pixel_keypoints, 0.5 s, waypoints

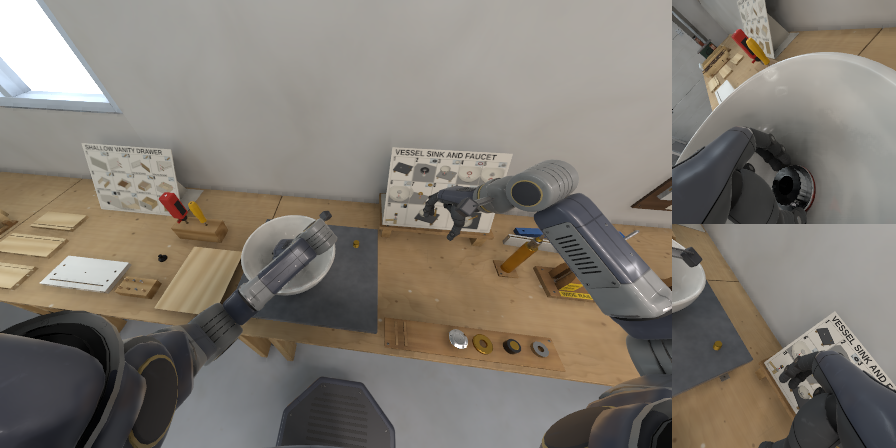R 267 -1 576, 0 65 76, -36 -71 61, 70, tips 15 4 125, 23 89 126, 6 89 125, -10 40 66, -21 39 60. L -140 122 730, 0 65 76, 93 29 -25, 51, tips 15 -14 124, 23 -80 126, 6 -80 126, -10 -41 66, -22 -39 59. Base. Camera 1539, 0 -65 -76

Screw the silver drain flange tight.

R621444500t500500500i500500500m500500500r500500500l500500500 L450521500464558502449550498t500495500i500511500m500509500r500500500l500500500 B500500500
